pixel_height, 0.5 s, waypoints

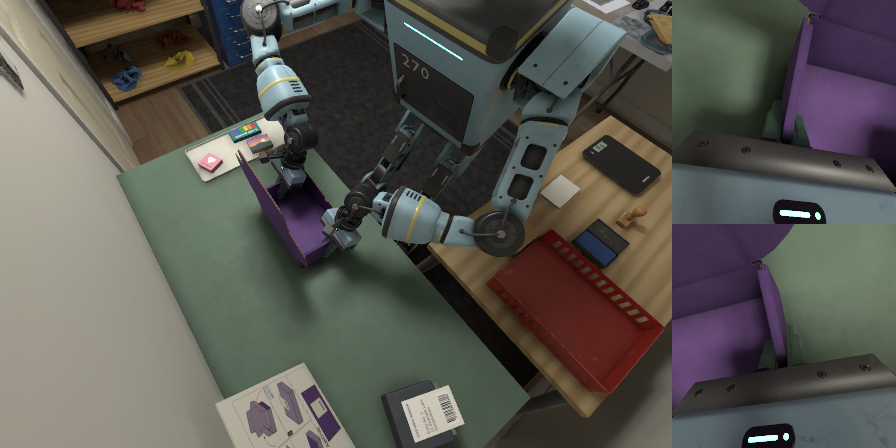R -145 827 565, -38 89 -25, -55 0 84, 9. L 1 832 373, -42 86 -28, -55 0 84, 9. Base. Camera 857, 4 87 48, 100 -4 0

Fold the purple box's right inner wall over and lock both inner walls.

R278193023496501509491 L324250024499501501496 B500500500
